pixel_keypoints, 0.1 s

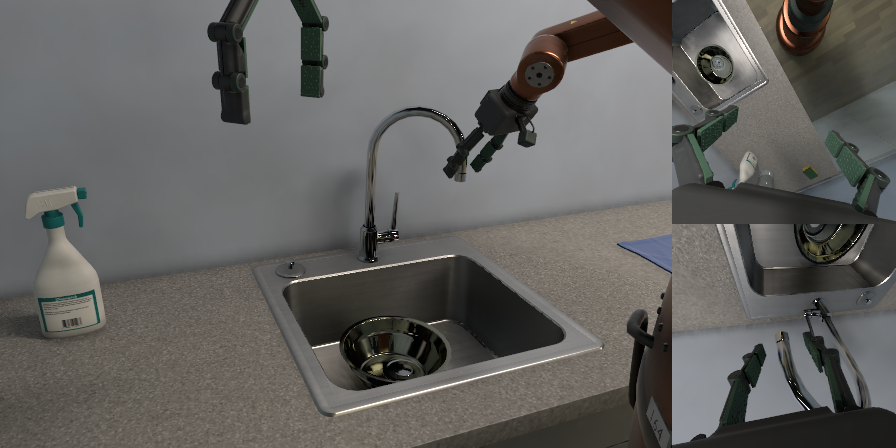R 271 -123 1150, -32 57 76, -84 20 -51, 68. L -58 -118 560, -1 92 39, -42 35 -84, 138. Camera 1489, 1 -92 -39

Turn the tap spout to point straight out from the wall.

R655348506639403506610412506 L438140499
